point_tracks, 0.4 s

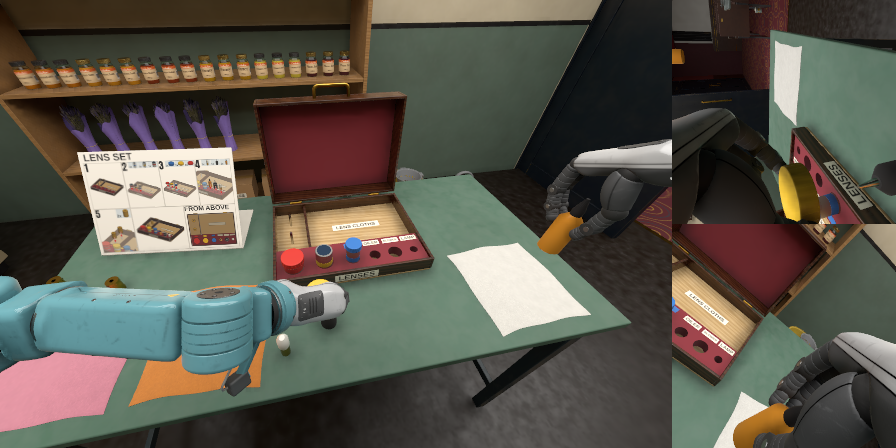R 329 -4 366, 0 74 67, -8 -67 74, 24, tips 15 26 124, 21 65 125, 4 65 125. L -29 124 465, -7 5 100, -100 6 -7, 29, tips 16 -17 124, 16 -77 125, 6 -45 63. Base. Head -5 42. Camera 596, 0 -74 -67
0: (631.9, 139.2, 0.285)
1: (578.6, 230.9, 0.349)
2: (555.5, 210.6, 0.382)
3: (0.015, 0.026, 0.124)
4: (0.021, 0.065, 0.125)
5: (0.004, 0.065, 0.125)
10: (319.8, 310.4, 0.345)
11: (305.6, 292.6, 0.463)
12: (332.6, 290.4, 0.466)
13: (0.016, -0.017, 0.124)
14: (0.016, -0.077, 0.125)
15: (0.006, -0.045, 0.063)
base: (0.000, 0.000, 0.000)
head: (-0.086, 0.734)

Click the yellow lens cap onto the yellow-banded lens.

0: (632.0, 139.4, 0.285)
1: (574.5, 227.3, 0.355)
2: (559.2, 213.9, 0.376)
3: (0.015, 0.034, 0.122)
4: (0.021, 0.061, 0.124)
5: (0.004, 0.062, 0.124)
10: (322.1, 286.3, 0.390)
11: (311.9, 275.6, 0.508)
12: (328.7, 274.1, 0.511)
13: (0.018, -0.038, 0.120)
14: (0.018, -0.056, 0.121)
head: (-0.084, 0.733)
